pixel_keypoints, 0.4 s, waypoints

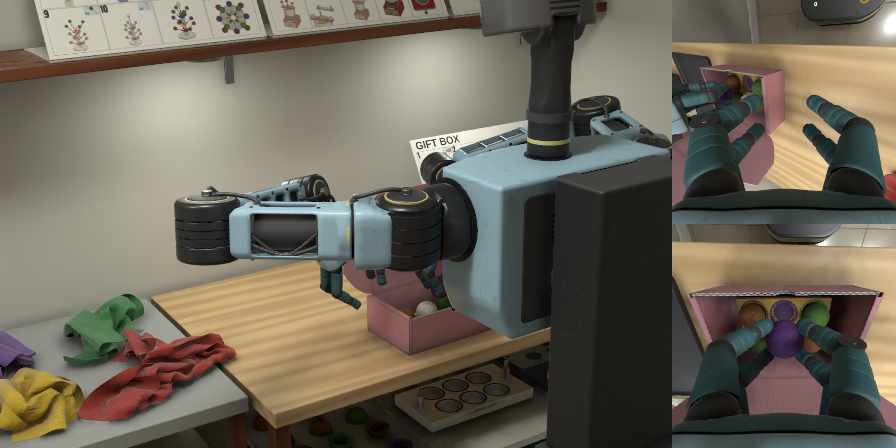R 204 113 1881, 4 94 33, -85 20 -49, 23, tips 19 -18 131, 19 20 131, -19 20 131, -19 -19 130. L 47 113 1750, 45 72 52, -73 64 -25, 46, tips 18 31 131, 19 -31 131, -19 -31 131, -19 30 131. Base. Camera 827, -3 -95 -32

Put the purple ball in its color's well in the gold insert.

R603546512609629510598634514t500506498i500490497m500491497r501507497 L495521500511612500539574500t500500500i500500500m500499500r500500500 B500500500
